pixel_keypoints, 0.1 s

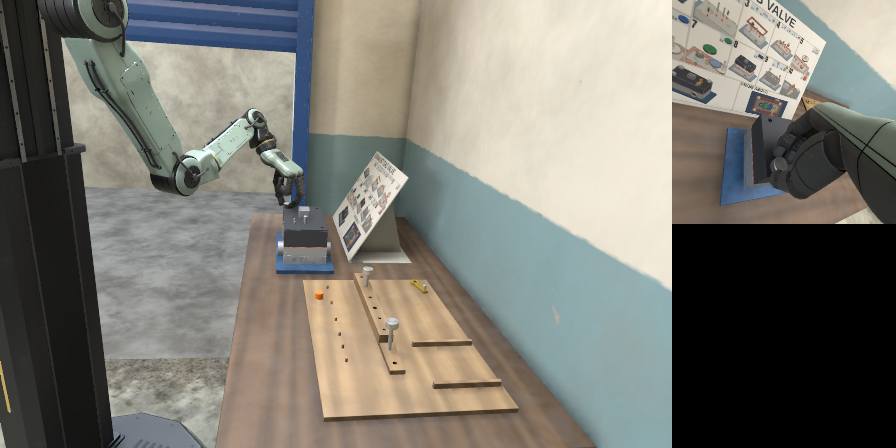R -151 -71 1425, -6 95 32, 90 19 -39, 19, tips 19 35 149, 31 73 150, 8 74 150, -13 51 67. Base. Camera 1343, 7 -94 -32

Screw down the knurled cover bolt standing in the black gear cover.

R452408500444463501458466498t500499500i500501500m500501500r500499501 B500500500
